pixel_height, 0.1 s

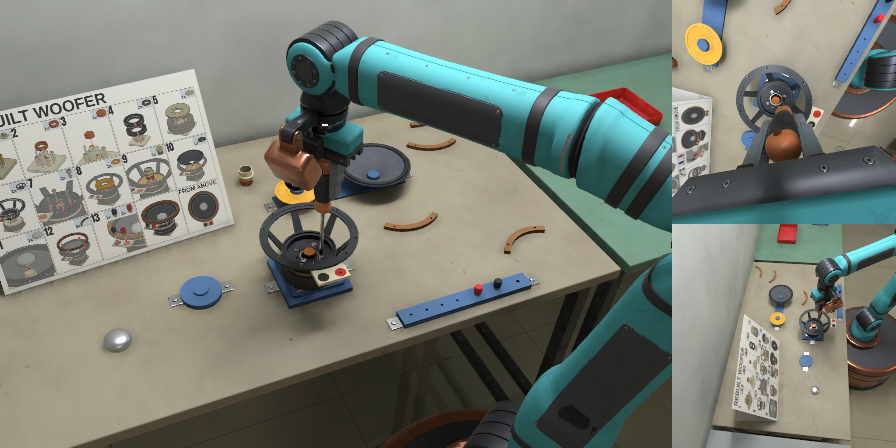R -1 681 867, 1 100 2, 84 1 -54, 33. Camera 901, 2 66 75, 100 -3 0

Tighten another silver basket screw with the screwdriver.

R323186215500466500490
